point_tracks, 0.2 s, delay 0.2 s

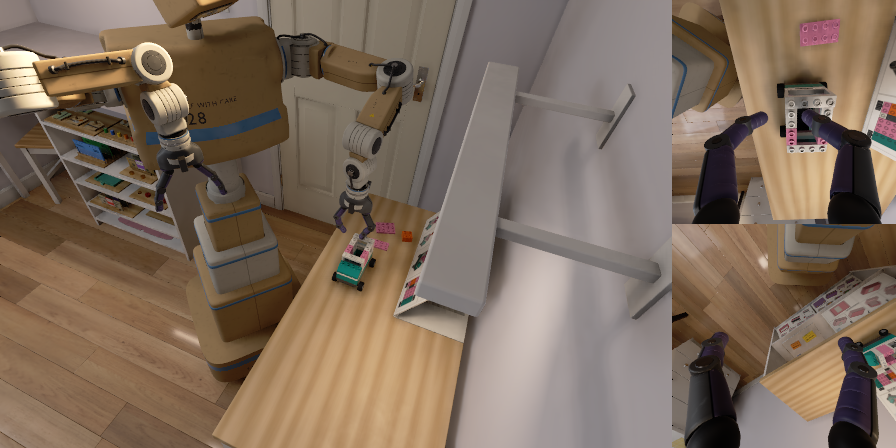R -342 -62 874, -5 72 70, 89 -29 36, 126, tips 0 -74 146, 0 74 147. L 48 23 1072, -5 71 70, 91 32 -27, 39, tips 0 29 145, 0 -27 145. Base. Camera 1660, 5 -72 -70
0: (178.7, 153.9, 0.790)
1: (158.5, 205.1, 0.847)
2: (221.8, 188.9, 0.900)
3: (0.000, -0.074, 0.146)
4: (0.000, 0.074, 0.147)
10: (355.1, 199.8, 0.988)
11: (361.0, 234.3, 1.064)
12: (342.2, 227.7, 1.080)
13: (0.000, 0.029, 0.145)
14: (0.000, -0.027, 0.145)
base: (0.000, 0.000, 0.000)

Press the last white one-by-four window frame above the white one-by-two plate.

0: (178.4, 153.8, 0.790)
1: (158.3, 205.0, 0.847)
2: (221.6, 188.8, 0.900)
10: (354.6, 203.7, 0.999)
11: (362.1, 238.3, 1.073)
12: (340.2, 230.5, 1.092)
13: (0.000, 0.034, 0.146)
14: (0.000, -0.033, 0.147)
